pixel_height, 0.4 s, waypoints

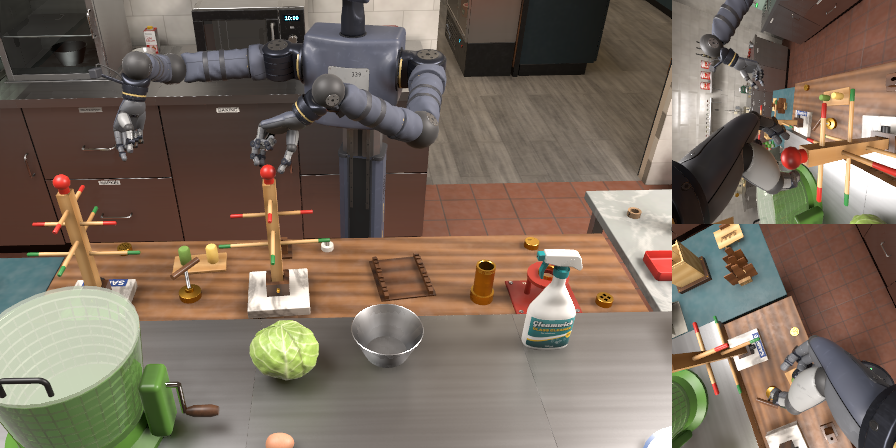R -552 771 1436, 18 63 -76, -57 69 44, 18, tips 15 23 124, 15 70 125, 7 43 74, -10 40 66, -21 39 59. L -165 726 1282, -31 83 -47, 81 -2 -58, 51, tips 15 -14 124, 24 -79 125, 6 -80 125, -10 -40 66, -22 -39 60. Base. Camera 1127, -1 57 82, 100 2 0

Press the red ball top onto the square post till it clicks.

R126151356500500500501t500501500i500499500m500500500r500500500l500500500 L279141436500500500501t500500500i500500500m500500500r500500500l500500499 B500500500
